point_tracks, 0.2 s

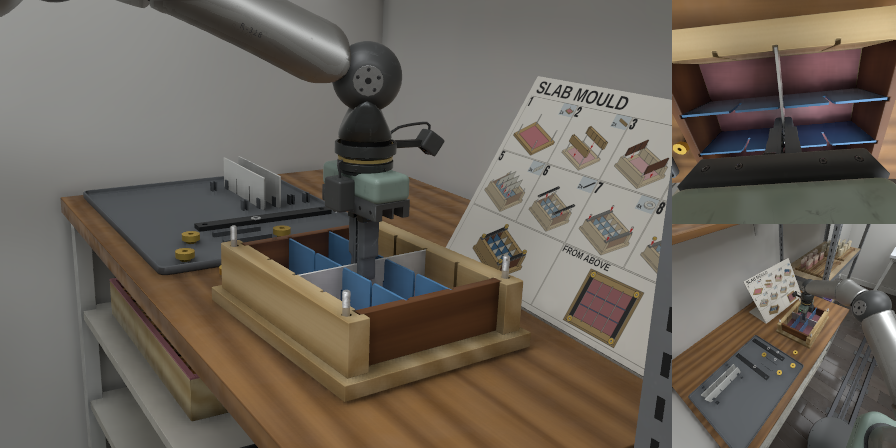R 32 52 979, -1 96 29, 54 25 -81, 2. Base. Camera 400, 2 -96 -29
0: (364.1, 167.4, 0.945)
1: (356.8, 264.4, 0.988)
2: (367.3, 269.9, 0.971)
base: (0.000, 0.000, 0.000)

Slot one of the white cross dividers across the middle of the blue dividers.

0: (364.0, 168.3, 0.945)
1: (353.8, 263.7, 0.994)
2: (370.5, 272.3, 0.966)
